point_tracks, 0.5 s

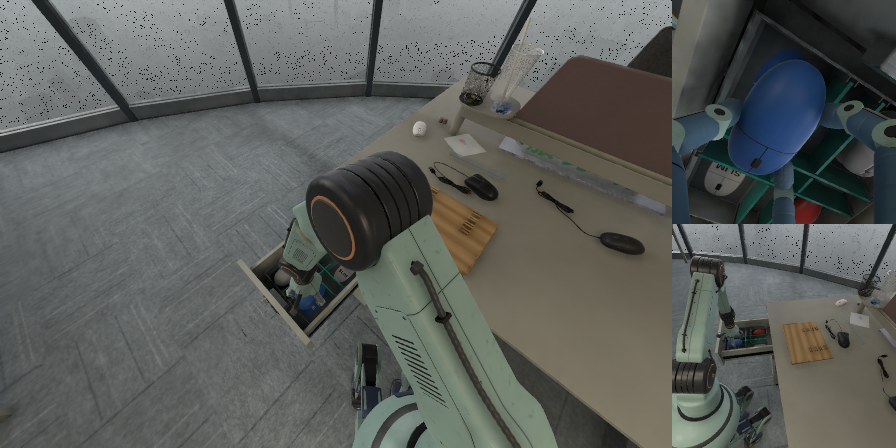R -89 229 754, 1 56 83, -71 -58 40, 61, tips 0 -43 147, 31 19 146, -32 18 146. Base. Head 9 57. Camera 845, 0 -55 -84
0: (304.1, 278.3, 0.655)
1: (316.7, 299.6, 0.738)
2: (300.6, 282.8, 0.770)
3: (0.000, -0.043, 0.147)
4: (0.031, 0.019, 0.146)
5: (-0.032, 0.018, 0.146)
base: (0.000, 0.000, 0.000)
head: (0.160, 0.990)

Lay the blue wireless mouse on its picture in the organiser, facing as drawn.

0: (305.3, 280.6, 0.671)
1: (315.8, 299.5, 0.758)
2: (302.9, 286.0, 0.784)
3: (0.000, -0.025, 0.143)
4: (0.025, 0.006, 0.142)
5: (-0.026, 0.006, 0.143)
